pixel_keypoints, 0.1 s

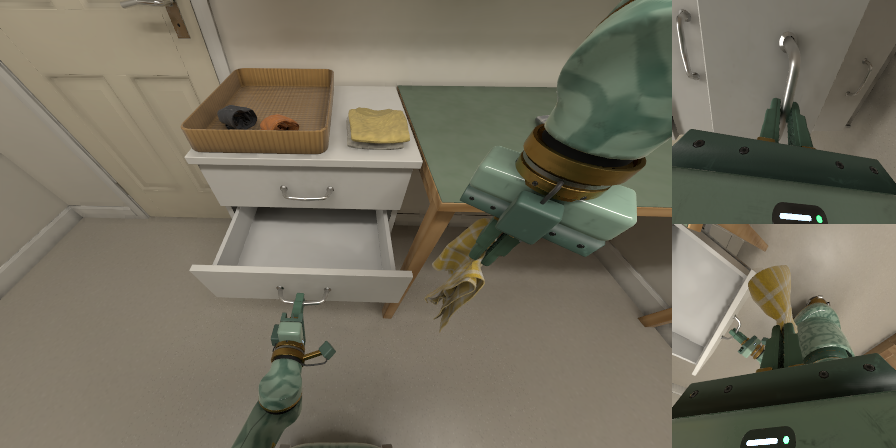R 189 36 286, 0 64 77, 77 49 -41, 3. L -94 200 585, 4 -57 82, -2 82 57, 11. Base. Head 0 50. Camera 1109, 0 -64 -77

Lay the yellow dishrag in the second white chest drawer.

R717427495636532500658550493 L454690485464622483463615493 B500500500
